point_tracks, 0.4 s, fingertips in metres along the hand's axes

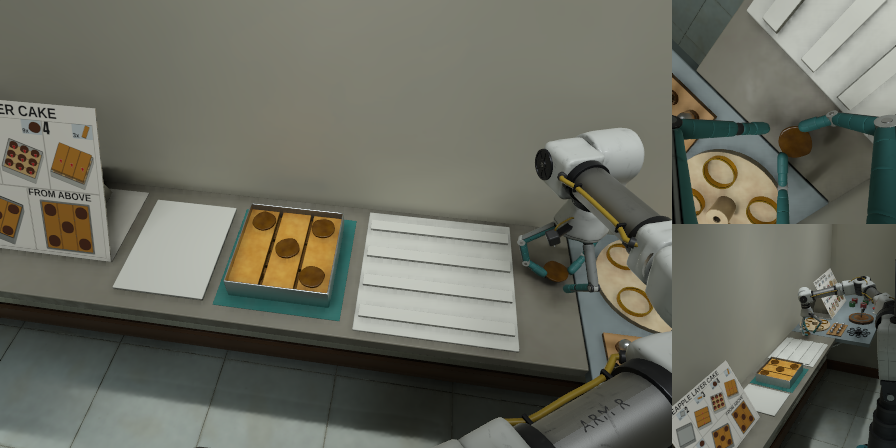R 416 115 943, 4 74 67, -9 -66 74, 45, tips 0 -28 172, 26 13 173, -27 13 173. Base. Camera 1610, -2 -64 -77
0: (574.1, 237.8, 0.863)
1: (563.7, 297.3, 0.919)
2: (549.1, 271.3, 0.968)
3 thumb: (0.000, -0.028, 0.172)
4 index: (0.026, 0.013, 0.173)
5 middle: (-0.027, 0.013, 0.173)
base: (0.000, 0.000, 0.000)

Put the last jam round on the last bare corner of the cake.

0: (535.4, 224.4, 0.836)
1: (521.4, 283.4, 0.898)
2: (515.3, 263.0, 0.935)
4 index: (0.023, 0.014, 0.172)
5 middle: (-0.022, 0.013, 0.171)
